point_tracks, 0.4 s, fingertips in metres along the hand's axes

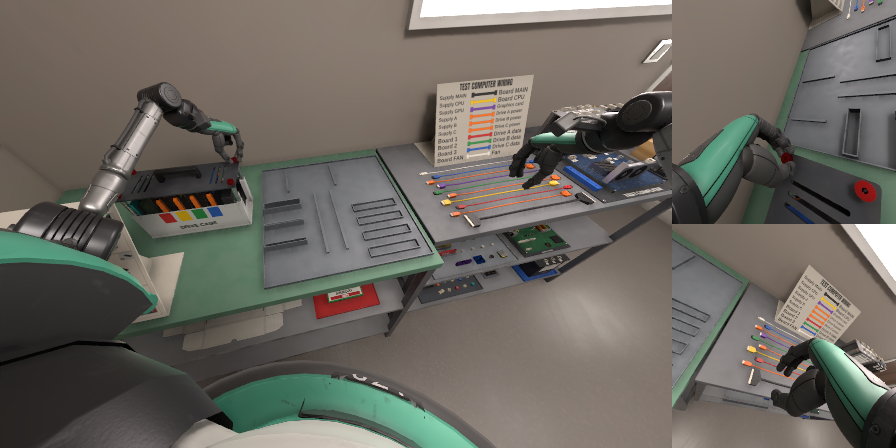R 436 -108 522, 2 65 76, 2 -76 65, 28, tips 15 25 124, 24 68 125, 7 68 125, -10 40 66, -21 39 60. L -307 -198 676, -2 65 76, -56 62 -54, 9, tips 15 -32 124, 24 -55 126, 7 -58 125, -10 -41 59, -21 -40 53. Base. Head 17 49. Camera 570, -1 -64 -77
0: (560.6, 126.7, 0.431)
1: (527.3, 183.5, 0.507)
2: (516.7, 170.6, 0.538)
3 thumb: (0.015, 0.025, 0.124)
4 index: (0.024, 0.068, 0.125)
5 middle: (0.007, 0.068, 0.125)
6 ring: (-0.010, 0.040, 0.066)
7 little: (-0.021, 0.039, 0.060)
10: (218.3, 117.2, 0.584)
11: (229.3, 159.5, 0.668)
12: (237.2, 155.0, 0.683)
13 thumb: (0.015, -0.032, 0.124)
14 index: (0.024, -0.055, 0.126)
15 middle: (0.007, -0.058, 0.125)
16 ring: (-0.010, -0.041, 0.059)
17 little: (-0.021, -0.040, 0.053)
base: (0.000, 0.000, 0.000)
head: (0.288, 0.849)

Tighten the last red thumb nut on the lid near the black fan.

0: (560.6, 126.9, 0.431)
1: (527.3, 183.6, 0.507)
2: (516.7, 170.7, 0.538)
4 index: (0.024, 0.067, 0.125)
5 middle: (0.007, 0.068, 0.126)
7 little: (-0.021, 0.039, 0.059)
10: (217.8, 117.1, 0.583)
11: (227.9, 158.3, 0.671)
12: (239.2, 155.7, 0.680)
13 thumb: (0.015, -0.030, 0.124)
14 index: (0.024, -0.057, 0.125)
15 middle: (0.007, -0.061, 0.125)
16 ring: (-0.010, -0.040, 0.061)
17 little: (-0.021, -0.039, 0.054)
head: (0.287, 0.847)
